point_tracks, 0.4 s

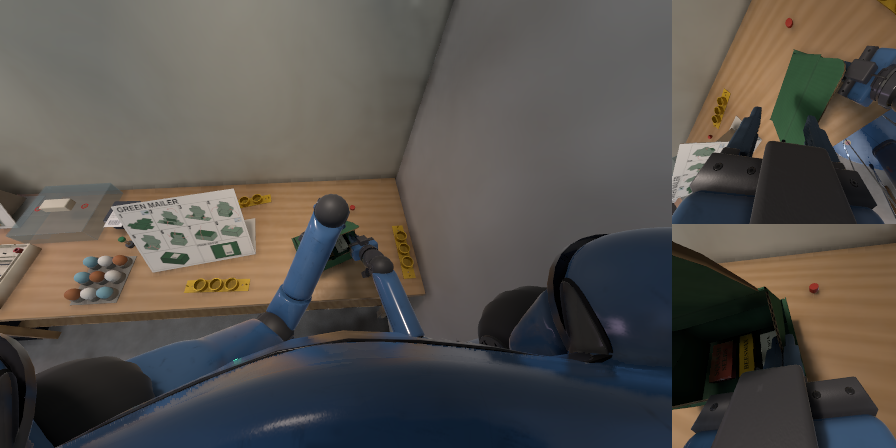R 69 55 900, -32 -37 87, 93 -27 23, 6. L -25 -11 714, -7 8 99, 52 86 -3, 62. Base. Camera 902, 0 -53 -85
0: (365.4, 250.9, 0.795)
1: (349.2, 237.6, 0.896)
2: (355.2, 235.8, 0.903)
10: (328.8, 215.3, 0.594)
11: (333.7, 230.6, 0.713)
12: (320.4, 208.5, 0.715)
base: (0.000, 0.000, 0.000)

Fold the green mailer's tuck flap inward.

0: (365.3, 250.9, 0.796)
1: (349.4, 237.5, 0.897)
2: (354.8, 235.9, 0.903)
10: (334.4, 206.3, 0.622)
11: (335.7, 226.1, 0.735)
12: (326.1, 203.5, 0.744)
